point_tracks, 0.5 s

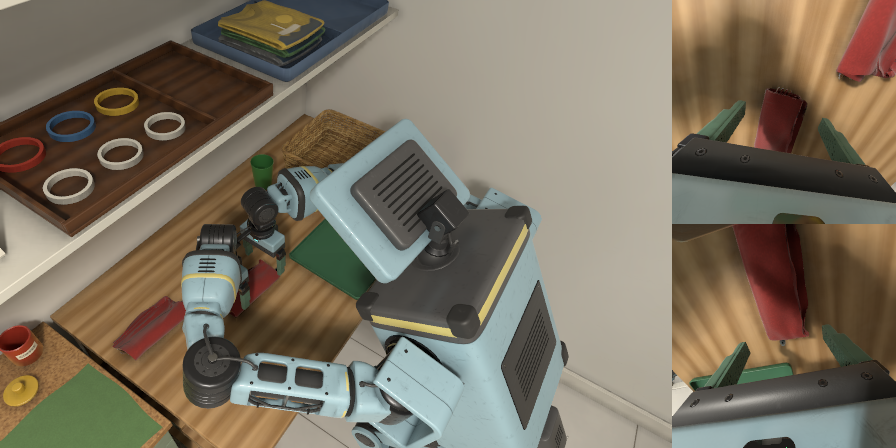R -193 98 1234, -6 67 74, -82 -45 35, 102. L -272 174 1158, -7 67 74, -82 -46 34, 102. Base. Camera 1867, 7 -67 -74
0: (261.0, 229.7, 1.146)
1: (281.2, 270.0, 1.213)
2: (246.8, 248.5, 1.255)
10: (222.4, 263.0, 1.070)
11: (210.4, 279.7, 1.179)
12: (246.0, 304.0, 1.137)
base: (0.000, 0.000, 0.000)

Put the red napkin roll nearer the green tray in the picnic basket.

0: (262.2, 239.0, 1.169)
1: (280.7, 278.2, 1.236)
2: (248.5, 256.4, 1.279)
10: (223.7, 270.9, 1.096)
11: (212.5, 286.3, 1.205)
12: (245.7, 310.5, 1.164)
